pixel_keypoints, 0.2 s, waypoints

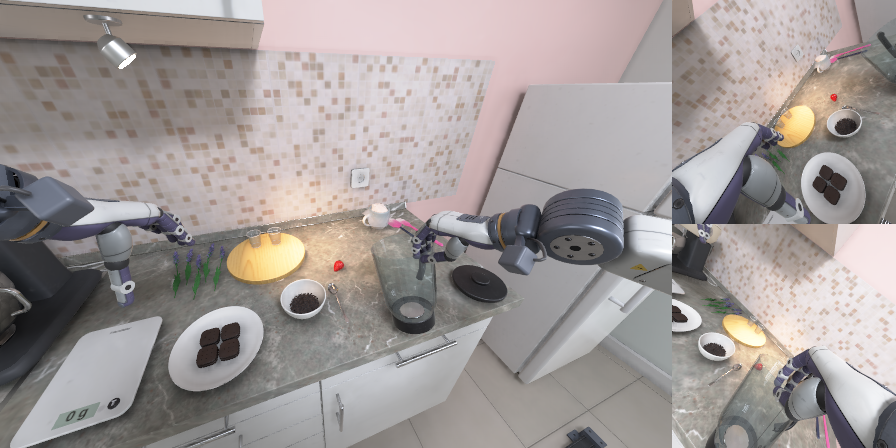R 180 66 452, -22 66 72, -58 -68 45, 0, tips 21 45 121, 24 59 124, 4 55 124, -13 57 123, -28 66 109. L -267 62 340, 2 80 60, -15 59 -79, 96, tips 15 12 123, 21 -106 124, 4 -106 125, -13 -107 122, -28 -104 102. Base. Head -3 31. Camera 1434, 0 -86 -52

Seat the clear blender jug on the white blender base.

R636440365596523393588512394t498525486i496480491m500493496r502490495l501498500 L275456497 B500500500
